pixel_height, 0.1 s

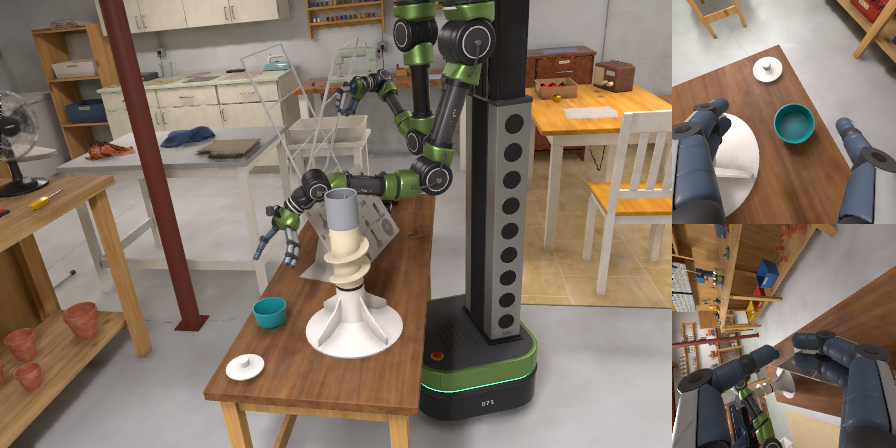R -32 414 2015, -71 56 -42, 33 80 50, 16, tips 0 -17 130, 12 16 131, -12 16 131. L -239 652 1272, -37 73 -58, -76 12 64, 119, tips 0 68 146, 12 -67 147, -12 -67 147. Base. Camera 852, -4 41 91, 100 10 0

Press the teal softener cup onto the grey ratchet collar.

R337109439500500500501t500500500i500500500m500500500 L271276141506497506499t500500500i500500500m500500500 B500500500
